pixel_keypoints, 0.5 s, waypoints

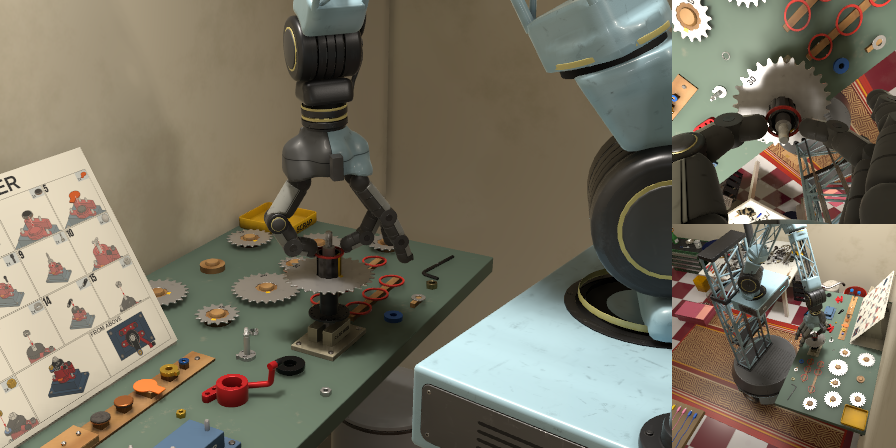R -9 36 1229, 3 93 37, 97 -12 22, 31, tips 0 -29 158, 30 97 175, 0 26 160, -30 97 176. Camera 618, 0 -93 -36

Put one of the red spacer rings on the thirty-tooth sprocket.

R489423503479551504506544501t500506498i500501500m500490496r500500500
